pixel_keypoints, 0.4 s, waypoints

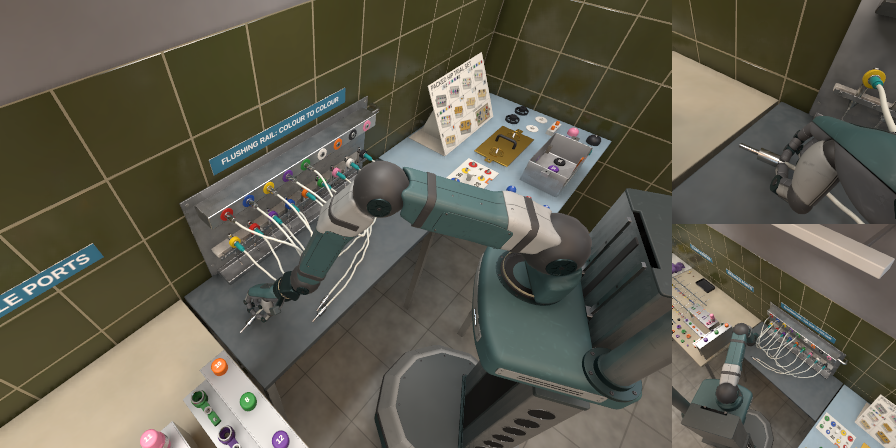R -224 262 1028, -25 85 46, -78 -46 42, 0, tips 18 38 106, 19 54 108, 7 45 62. Base. Camera 983, 1 -66 -75

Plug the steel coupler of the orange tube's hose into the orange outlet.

R451608479450661479445656480t501512493i502487492m500500500
